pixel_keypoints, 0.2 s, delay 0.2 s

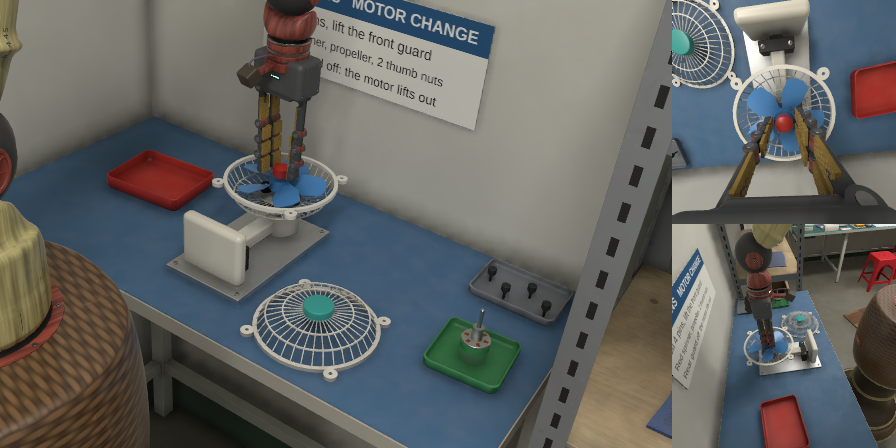R -86 -97 1298, -9 84 54, -79 -39 47, 36. Base. Camera 1565, 9 -84 -54

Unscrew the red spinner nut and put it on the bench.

R449300501449410508440403495 B500500500
